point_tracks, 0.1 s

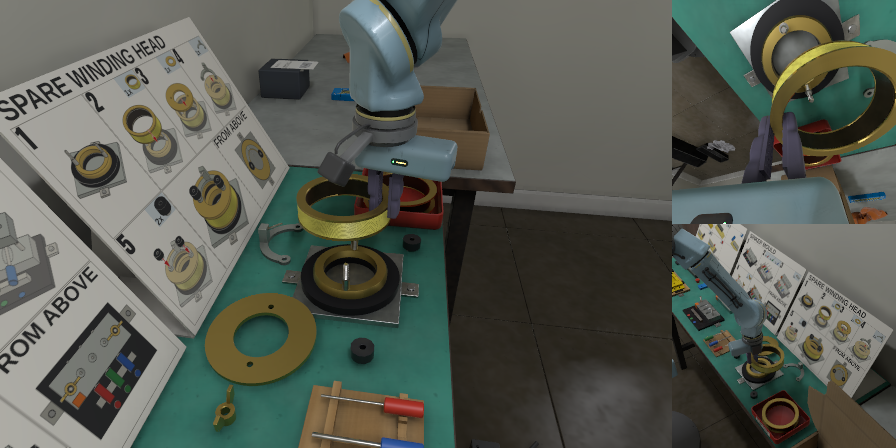R 53 -24 536, 1 83 56, -92 -21 32, 11. Camera 1171, -1 -83 -56
0: (384.6, 105.5, 0.469)
1: (391.5, 205.5, 0.531)
2: (367.2, 200.6, 0.541)

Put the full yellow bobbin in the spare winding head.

0: (397.4, 123.9, 0.450)
1: (398.3, 224.1, 0.514)
2: (381.2, 221.8, 0.519)
